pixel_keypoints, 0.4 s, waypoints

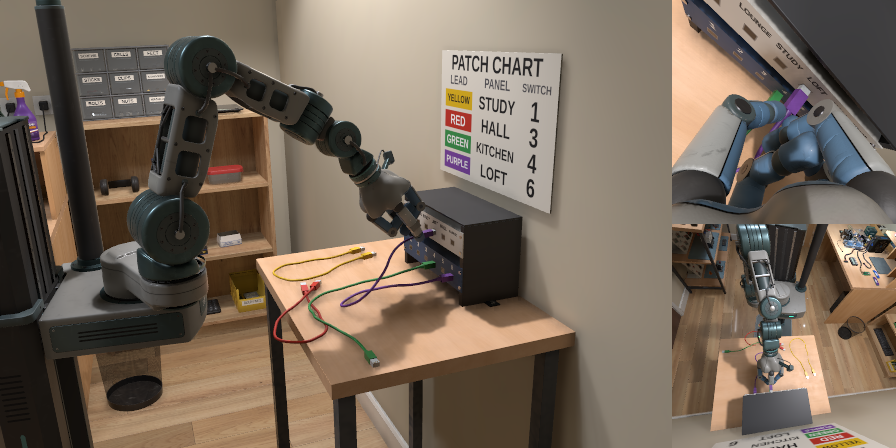R 162 18 1240, 61 68 41, 31 27 -91, 2, tips 0 -10 158, -15 0 130, 0 10 158, 23 0 97. Base. Camera 1372, -4 -95 -30

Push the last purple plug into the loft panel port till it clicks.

R550450504582508502586512506t500506497i497500497m500493496r501500501 B500500500
